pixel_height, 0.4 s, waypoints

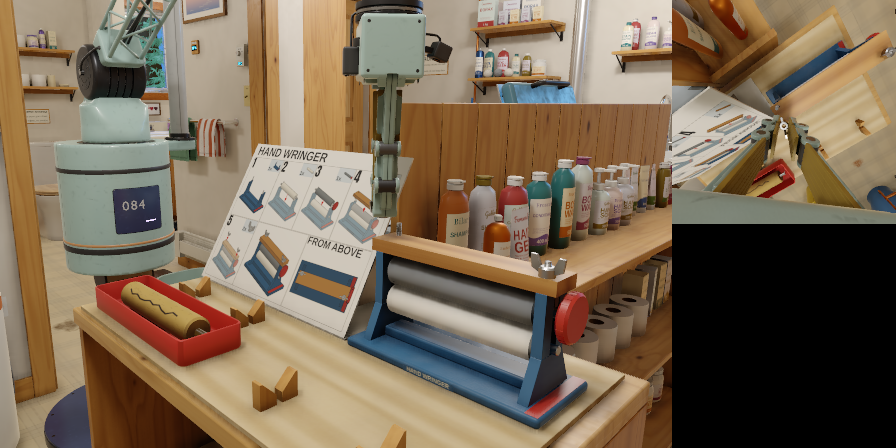R 69 132 768, -1 100 -1, 2 -1 -100, 17. Camera 358, 0 21 98, 100 0 0

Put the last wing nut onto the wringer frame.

R398197224501493499491
